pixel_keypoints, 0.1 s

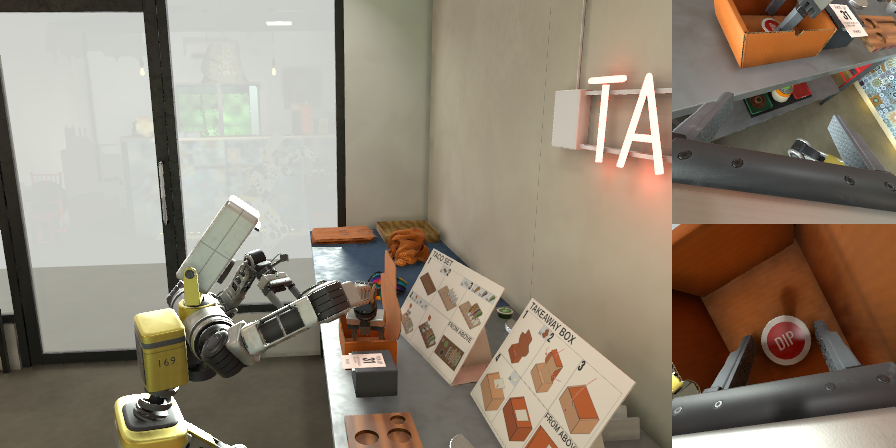R 99 359 1641, 9 79 61, 98 3 -19, 68. L -142 261 1733, 64 67 -37, -52 3 -85, 110. Base. Camera 757, -2 -97 -22

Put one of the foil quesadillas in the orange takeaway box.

R529608491517648491545651491 L434579500 B500500500
